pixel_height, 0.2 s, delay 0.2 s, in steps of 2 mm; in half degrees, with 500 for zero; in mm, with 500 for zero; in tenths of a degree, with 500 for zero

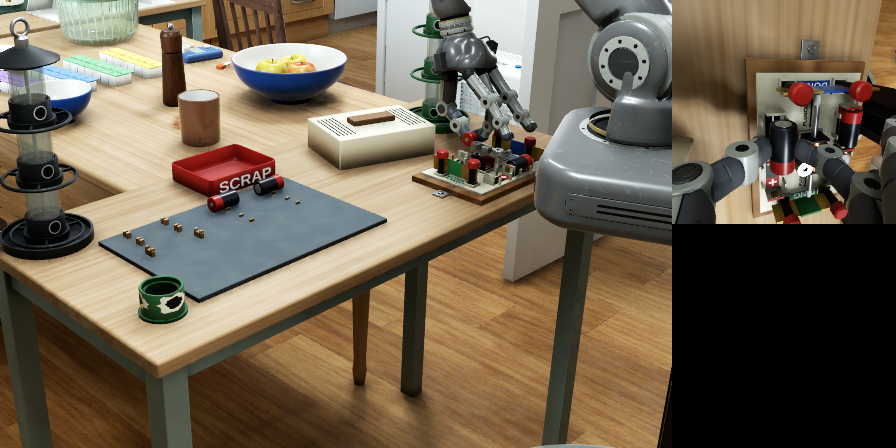R 257 574 1660, 21 95 -23, 65 -31 -70, 18, tips 0 -23 175, 30 102 174, 0 18 177, -30 97 176. Base. Camera 1403, 0 42 91, 100 -1 0

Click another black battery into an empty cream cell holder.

R474131412500500500485t500522491i500507495m500467483r500500500 B500500500
